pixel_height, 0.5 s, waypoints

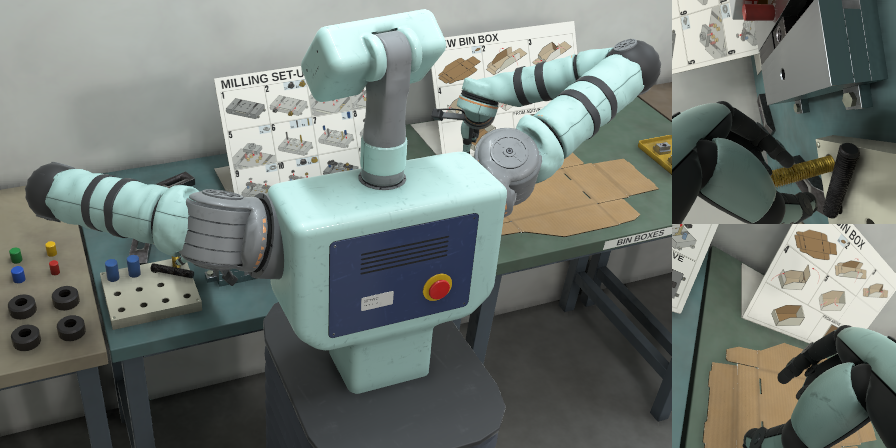R 317 934 1525, 0 100 0, 26 0 97, 29, tips 13 11 104, 13 68 105, 5 36 62. L -254 1055 1291, -66 74 16, -24 0 -97, 15, tips 13 -20 104, 13 -59 105, 5 -37 63. Base. Camera 1135, 2 60 80, 100 -4 0

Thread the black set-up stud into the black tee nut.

R467148201500500500501t500500500i500500500m500500500 L185271035500500500501t500500500i500500500m500500500 B500500500
